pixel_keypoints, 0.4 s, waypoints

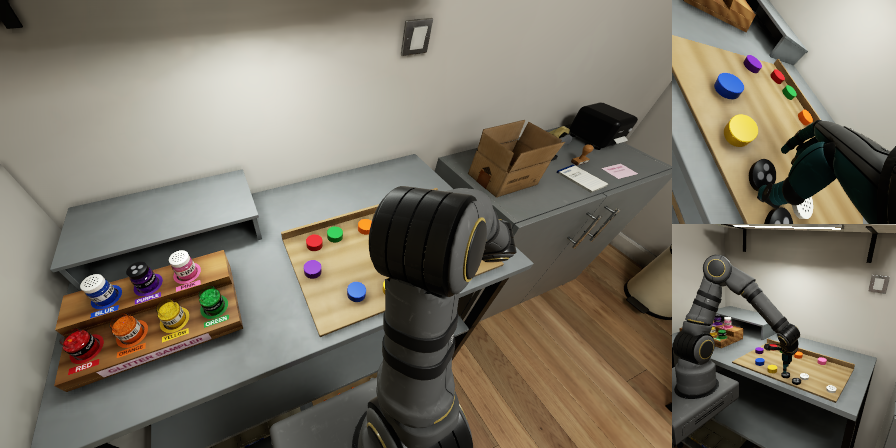R 193 109 718, 0 70 71, -64 -55 54, 33, tips 13 8 105, 13 70 106, 5 36 62. Base. Camera 1485, 0 -70 -71

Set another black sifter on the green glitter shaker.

R590530530t500500500i500500500m500500500 B500500500
